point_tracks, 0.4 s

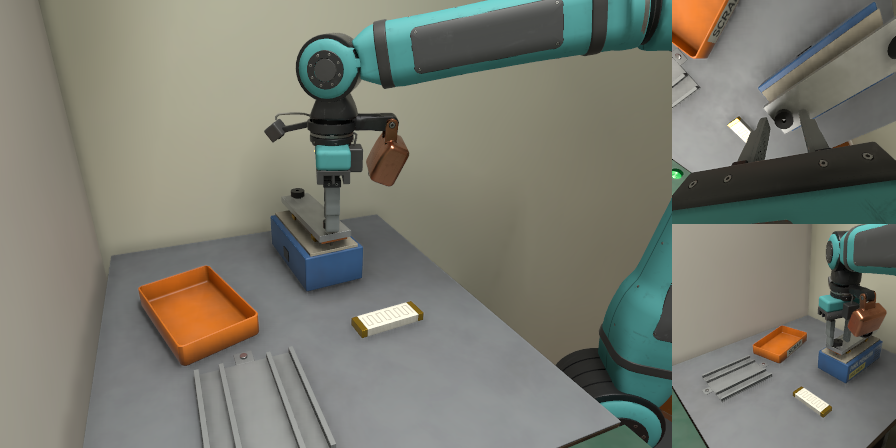R -7 -11 701, -1 91 42, -6 -42 91, 41. Camera 402, 0 -91 -42
0: (330.7, 140.5, 0.651)
1: (331.6, 224.0, 0.673)
2: (329.7, 208.2, 0.729)

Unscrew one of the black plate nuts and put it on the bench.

0: (331.0, 144.9, 0.654)
1: (331.8, 227.9, 0.676)
2: (329.9, 211.9, 0.732)
